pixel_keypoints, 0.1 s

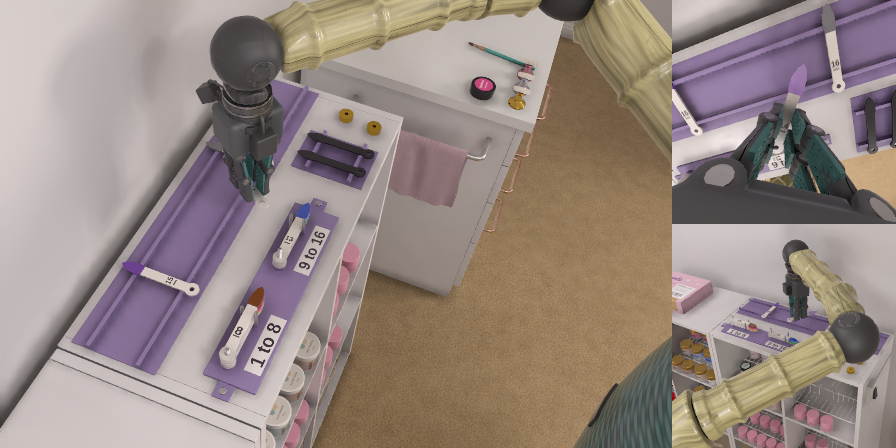R -126 -65 1018, -9 60 80, 82 -42 40, 13. Camera 862, 9 -60 -79

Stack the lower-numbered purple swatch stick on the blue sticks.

R428361488420452492435449484
